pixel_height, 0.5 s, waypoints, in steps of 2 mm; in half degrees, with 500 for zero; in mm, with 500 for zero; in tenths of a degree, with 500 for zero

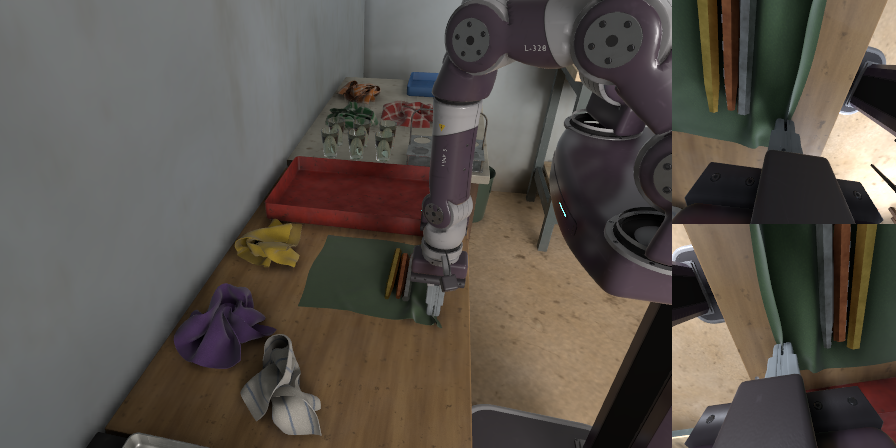R 218 626 829, 0 100 0, -97 0 23, 2. L 177 626 667, 0 100 0, 97 0 -22, 2. Base. Camera 1419, -1 55 84, 100 2 0

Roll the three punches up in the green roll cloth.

R437250401500499500498 L431301402501499500498 B500500500
